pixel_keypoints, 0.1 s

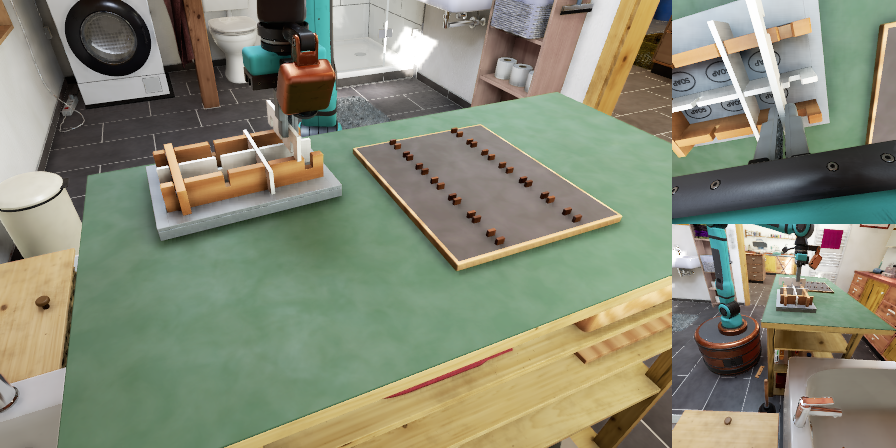R -75 -152 665, -2 80 61, 91 -23 34, 5. Base. Camera 1253, 0 -79 -62

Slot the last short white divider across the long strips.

R445237498444357501456354498 B500500500
